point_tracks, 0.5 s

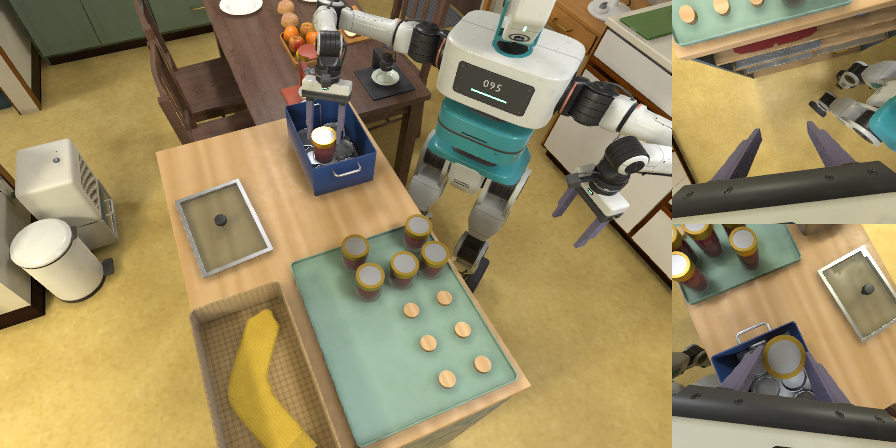R -34 -253 1253, -7 78 62, -98 -17 11, 73. L 584 9 1082, 0 57 82, -29 -79 54, 84. Base. Camera 1068, 0 -57 -82
0: (325.6, 95.7, 1.179)
1: (339.1, 138.0, 1.248)
2: (307.7, 133.2, 1.258)
10: (591.8, 196.9, 0.984)
11: (556.5, 210.5, 1.111)
12: (580.7, 243.4, 1.054)
base: (0.000, 0.000, 0.000)

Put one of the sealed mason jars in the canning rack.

0: (326.0, 119.3, 1.248)
1: (337.4, 158.0, 1.318)
2: (310.5, 153.7, 1.327)
